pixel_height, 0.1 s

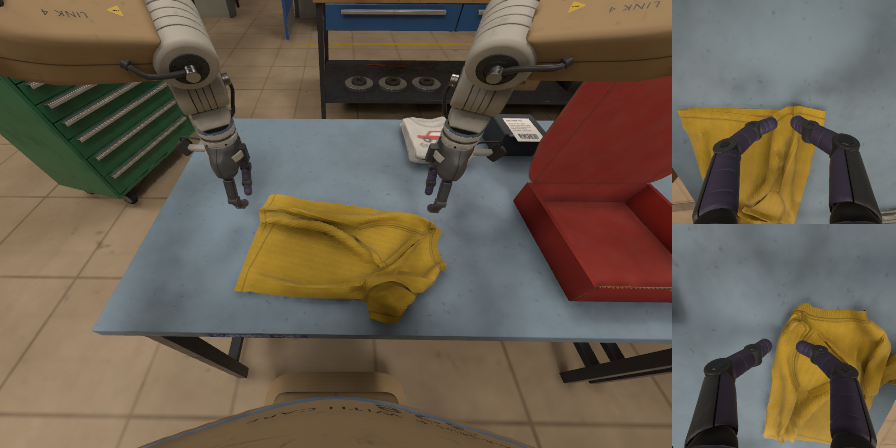R 202 396 378, 0 100 6, -9 6 -99, 28, tips 0 -22 146, 0 22 147. L -195 399 386, 0 100 6, 5 -6 100, 14, tips 0 16 144, 0 -15 145. Base. Head 0 52. Camera 484, 0 79 61, 100 0 0

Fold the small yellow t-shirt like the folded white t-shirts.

R431203079497508501501t500500500i500499501 L251196075498504500496t500499500i500501500 B500500500
